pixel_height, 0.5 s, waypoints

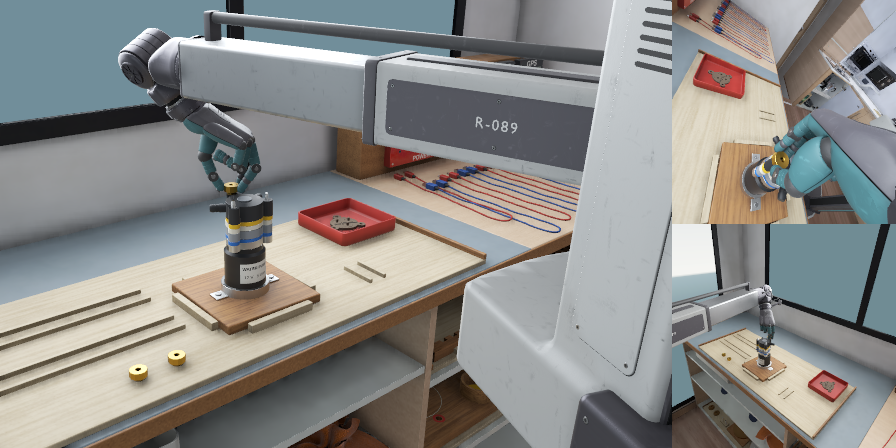R -157 372 1065, 1 100 0, 99 -1 15, 17, tips 15 31 122, 24 63 123, 6 64 123, -8 29 64, -17 31 56. Base. Camera 572, 1 38 92, 100 -3 0

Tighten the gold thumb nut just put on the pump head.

R229181202500418500505t500497500i500503500m500502500r500500500l501500500 B500500500
